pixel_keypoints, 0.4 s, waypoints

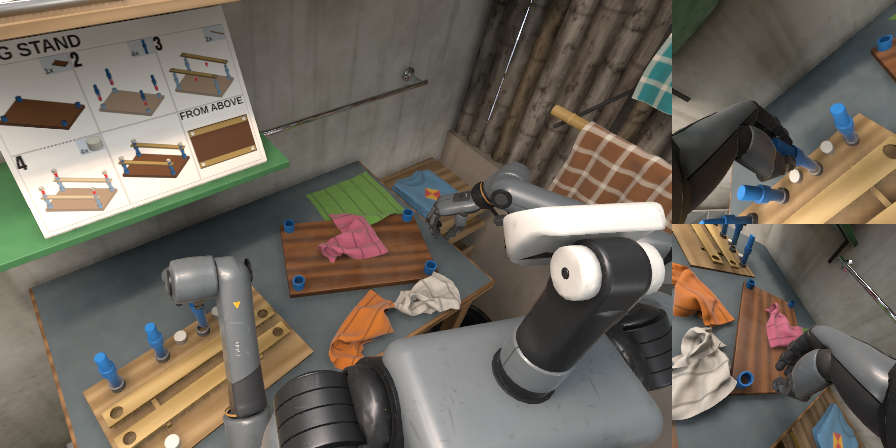R 269 23 1119, -7 69 72, -95 -28 18, 10, tips 17 33 124, 25 60 125, 6 60 125, -14 60 121. L -299 155 932, -7 69 72, 58 61 -54, 13, tips 17 -30 123, 25 -60 124, 6 -61 125, -13 -55 121. Base. Camera 1730, 7 -70 -71

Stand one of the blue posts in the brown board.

R620454506616510505601503506t500500500i500500500m500499500r500500500 L366554464377615471373604464t503481494i499511496m500510495r500500500 B500500500
